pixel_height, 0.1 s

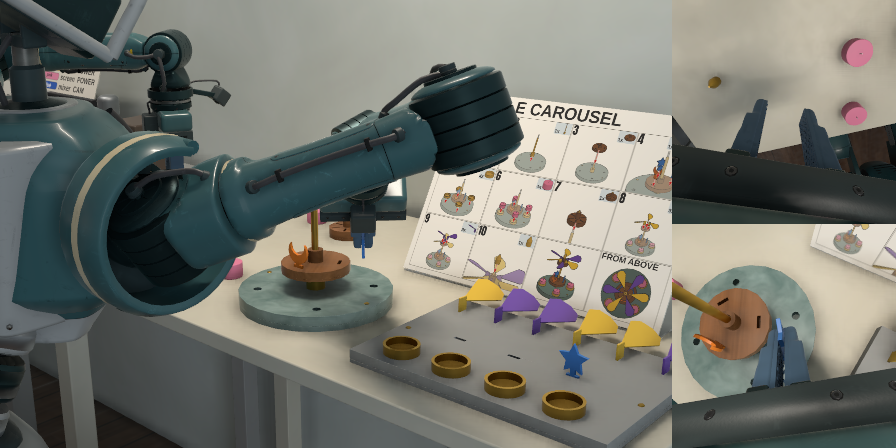R 32 402 1257, 2 78 63, 100 -1 -1, 4. L -261 381 1489, 0 100 0, 30 0 -95, 34. Base. Camera 496, 0 29 96, 100 1 0

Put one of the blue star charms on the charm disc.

R344236087504516500496 L175182116 B500500500
